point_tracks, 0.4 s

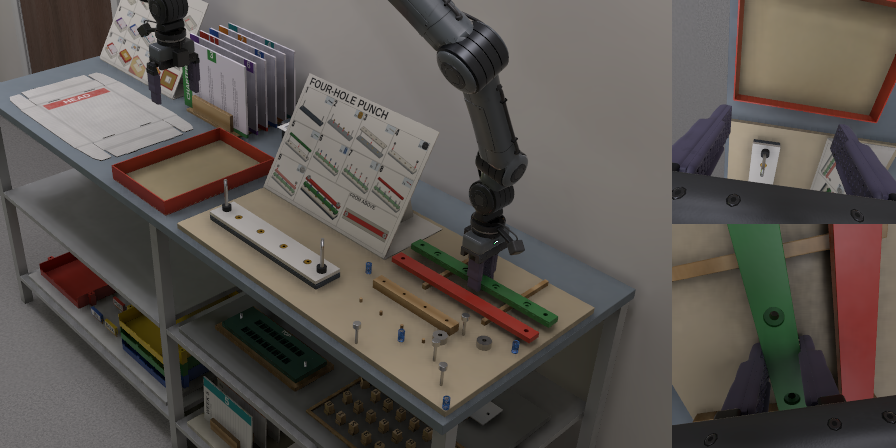R 301 117 1911, -2 85 53, -74 35 -58, 30. L -376 -309 2145, -2 85 53, 74 -34 57, 94. Base. Camera 1145, 2 -85 -53
0: (485.8, 230.5, 1.847)
1: (487.3, 274.5, 1.925)
2: (471.9, 283.7, 1.896)
10: (170.5, 42.2, 2.082)
11: (194.7, 84.9, 2.178)
12: (153.6, 97.5, 2.112)
base: (0.000, 0.000, 0.000)

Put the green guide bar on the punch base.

0: (471.0, 219.6, 1.799)
1: (468.5, 267.9, 1.868)
2: (462.0, 271.6, 1.857)
10: (170.8, 42.2, 2.082)
11: (195.0, 84.9, 2.178)
12: (153.8, 97.6, 2.112)
